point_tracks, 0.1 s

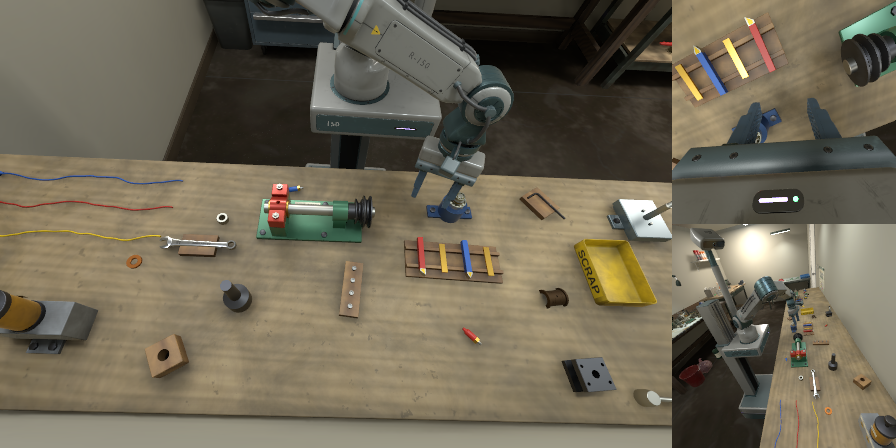R 201 -59 640, -11 61 78, -92 -36 15, 56. Camera 658, 4 -48 -88
0: (453.8, 149.5, 0.546)
1: (447.7, 201.3, 0.635)
2: (412.9, 189.0, 0.646)

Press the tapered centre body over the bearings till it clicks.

0: (430.7, 153.8, 0.541)
1: (425.6, 209.6, 0.621)
2: (391.0, 195.6, 0.633)
